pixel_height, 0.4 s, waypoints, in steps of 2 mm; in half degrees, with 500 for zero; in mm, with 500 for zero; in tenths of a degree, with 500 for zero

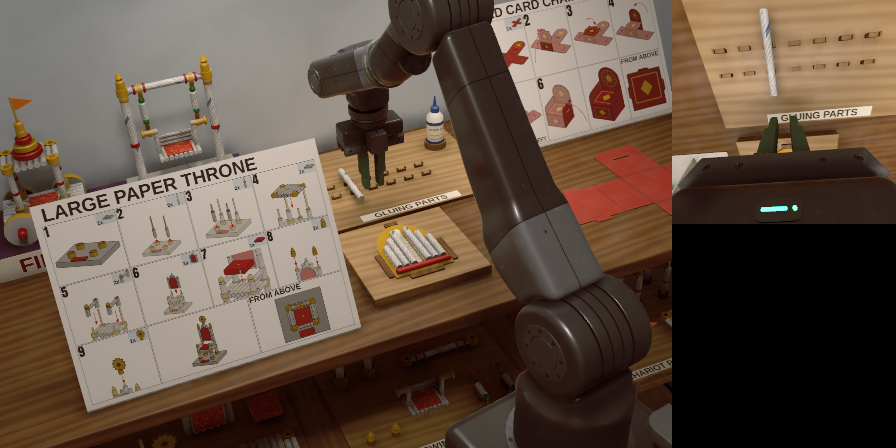R 7 774 1264, 0 100 -1, 94 0 34, 16. Base. Camera 1628, -4 56 82, 100 8 0

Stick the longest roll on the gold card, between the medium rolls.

R349159426501500501500 B500500500
